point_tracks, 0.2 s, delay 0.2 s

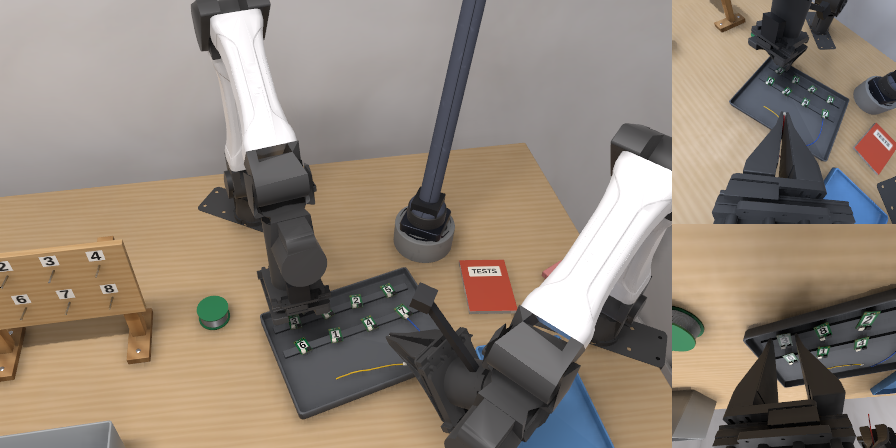R -66 129 949, 8 84 53, 96 -21 20, 29. L 74 145 784, -58 2 82, 70 -50 51, 4. Camera 795, 0 -70 -71
0: (281.6, 242.6, 0.885)
1: (275.5, 312.2, 0.944)
2: (306.9, 304.5, 0.953)
10: (466.3, 353.3, 0.686)
11: (400.6, 333.2, 0.790)
12: (388.2, 344.5, 0.778)

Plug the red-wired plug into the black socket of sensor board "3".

0: (282.0, 245.9, 0.890)
1: (275.9, 315.2, 0.948)
2: (307.1, 307.4, 0.958)
10: (466.4, 353.3, 0.686)
11: (399.7, 334.1, 0.789)
12: (389.2, 343.6, 0.779)
